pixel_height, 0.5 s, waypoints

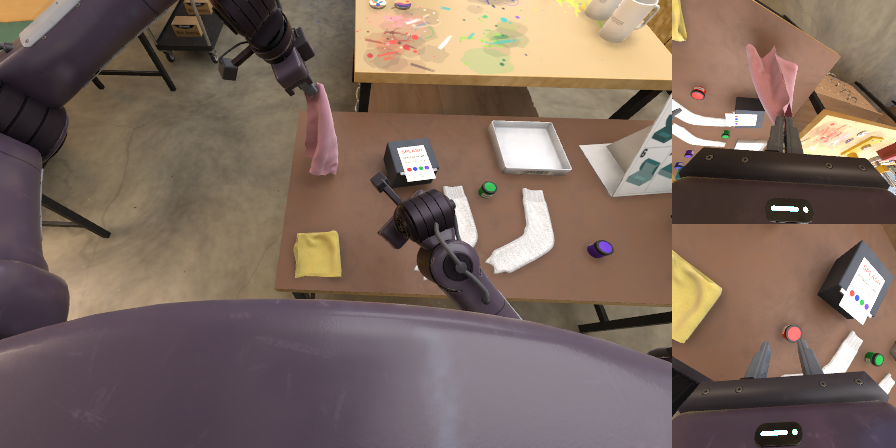R 137 547 281, 2 91 42, 68 -32 66, 38. L -54 368 495, 33 88 35, -34 -24 91, 2. Base. Camera 659, 0 89 45, 100 0 0

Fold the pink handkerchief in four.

R396221111 L307063358511526500498 B500500500
